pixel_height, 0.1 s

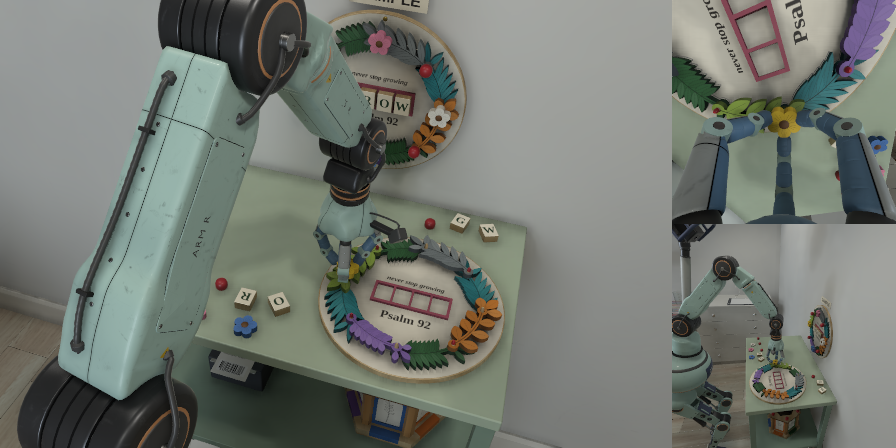R 44 755 738, 0 100 1, -91 1 -42, 28, tips 0 -23 145, 20 12 145, -17 10 144. Base. Camera 812, 3 67 74, 100 -4 0

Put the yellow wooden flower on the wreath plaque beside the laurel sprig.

R343263056500499500486t500510496i490492495m509494496 B500500500
